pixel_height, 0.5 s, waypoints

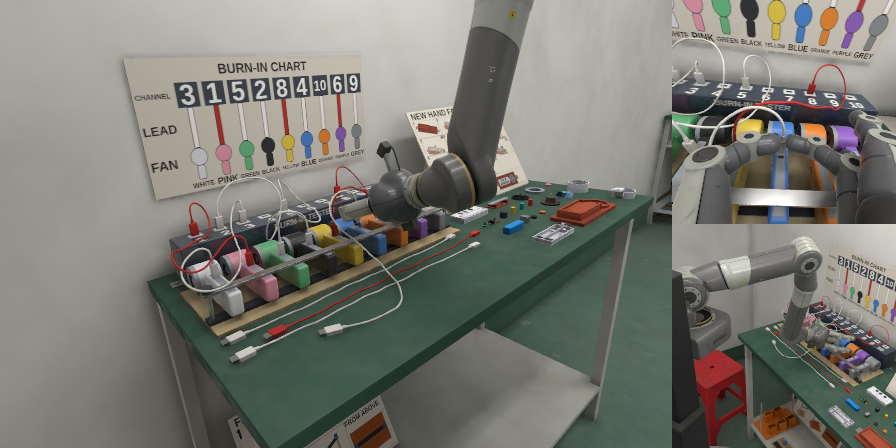R 29 239 789, -55 34 76, 80 -5 60, 5, tips 0 -16 157, 30 94 177, 0 12 161, -30 94 177. Base. Camera 341, -2 33 94, 100 7 0

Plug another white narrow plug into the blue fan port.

R358207100500506500495t500504497i500500500m500493496r500500500 B500500500
